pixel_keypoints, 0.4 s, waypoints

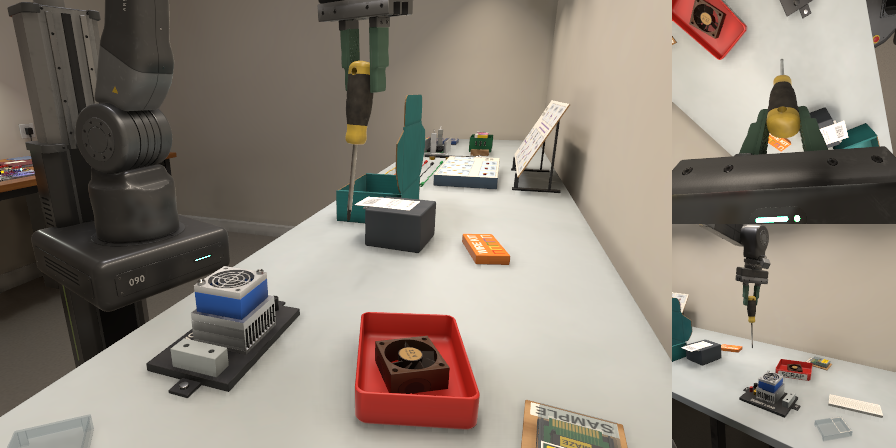R 37 -181 554, 5 93 37, -72 -23 65, 31. Camera 1089, -1 -96 -29

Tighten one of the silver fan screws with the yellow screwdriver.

R439121348464288403427287352
